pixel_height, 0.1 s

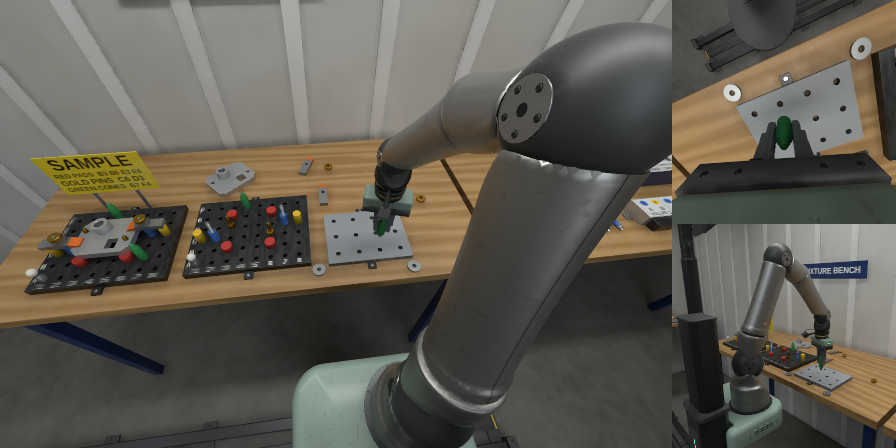R 121 556 442, 0 100 0, -98 0 18, 21. Base. Camera 665, 0 78 63, 100 0 0

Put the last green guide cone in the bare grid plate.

R357224114500520501479
